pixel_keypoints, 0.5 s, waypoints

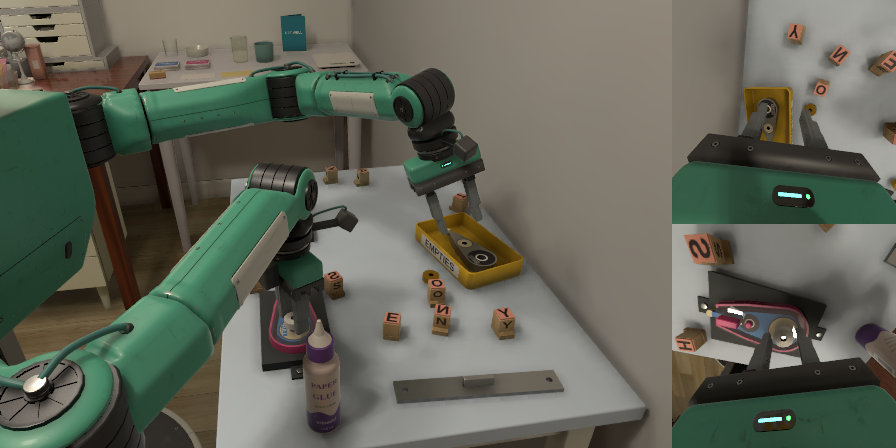R -63 138 772, 3 86 50, 56 40 -72, 36. L 201 -8 846, 35 85 39, -93 37 2, 48. Base. Camera 560, -2 -86 -51

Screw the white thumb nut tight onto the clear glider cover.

R451537498438639471475635528 L601392500 B500500500
